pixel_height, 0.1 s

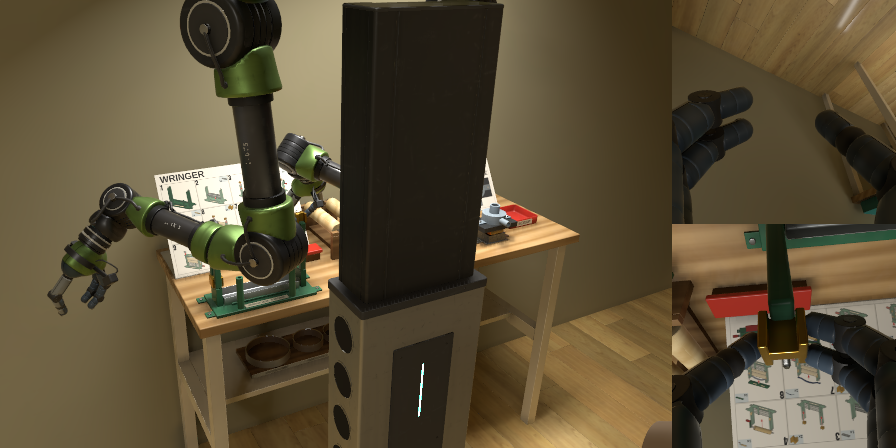R -88 622 1487, -24 89 38, -87 -3 -48, 24, tips 0 -21 145, 12 20 146, -12 20 146. L -525 657 1081, -33 94 9, -56 -12 -82, 40, tips 0 29 145, 12 -28 146, -12 -28 146. Base. Camera 840, 0 40 92, 100 -1 0

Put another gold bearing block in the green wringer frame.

R299221198502500501485t500511497i500492497m500490497 L076303183500500500499t500500500i500500500m500501500 B500500500
